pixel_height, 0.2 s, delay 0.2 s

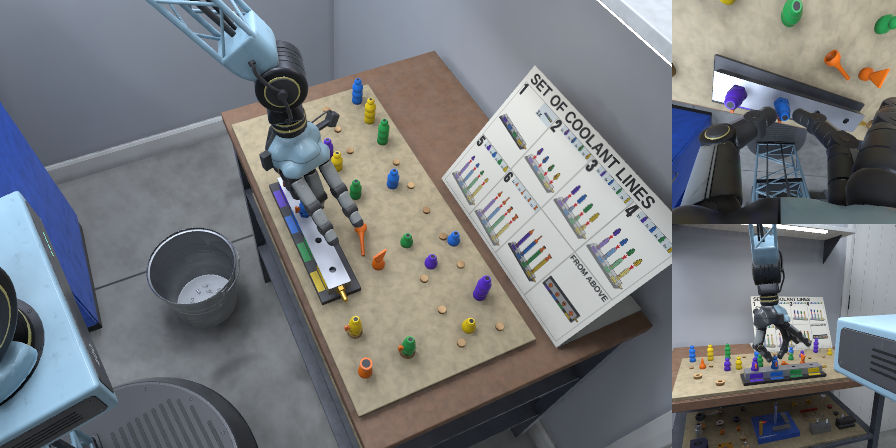R -61 859 639, 9 99 -10, 63 -13 -77, 20, tips 0 -22 174, 30 123 158, 0 22 178, -30 127 154. Base. Camera 957, 0 83 56, 100 0 0

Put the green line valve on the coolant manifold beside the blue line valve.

R315198146498451504511t500494501i500502500m500505500r500498502 B500500500
